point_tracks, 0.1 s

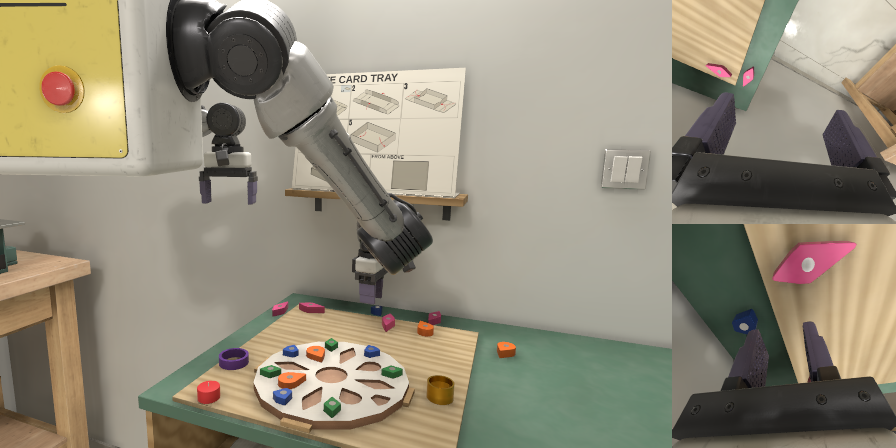R 88 180 1119, -2 98 17, -43 15 -89, 40. L -244 -59 1016, -1 98 18, -100 -2 6, 94. Base. Camera 1290, 1 -98 -18
0: (371.5, 247.9, 1.099)
1: (374.2, 291.0, 1.146)
2: (365.8, 298.0, 1.093)
10: (226.6, 143.7, 0.994)
11: (203.7, 196.5, 1.019)
12: (252.8, 197.5, 1.013)
base: (0.000, 0.000, 0.000)

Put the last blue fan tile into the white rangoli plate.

0: (375.2, 249.4, 1.131)
1: (379.3, 291.4, 1.176)
2: (368.7, 297.8, 1.127)
10: (226.5, 143.6, 0.995)
11: (203.7, 196.5, 1.019)
12: (252.8, 197.5, 1.013)
